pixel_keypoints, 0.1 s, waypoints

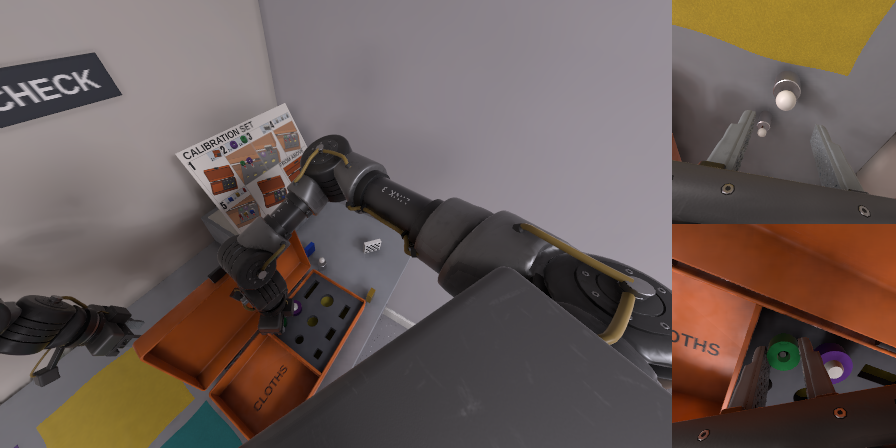R -148 265 609, 0 67 74, -2 -74 67, 29. L -474 267 552, 15 49 86, -83 -41 37, 56. Base. Head -30 48. Camera 706, 0 -67 -74

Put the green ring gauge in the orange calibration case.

R436618504445650520445638488 L255653500300647500316674499 B500500500
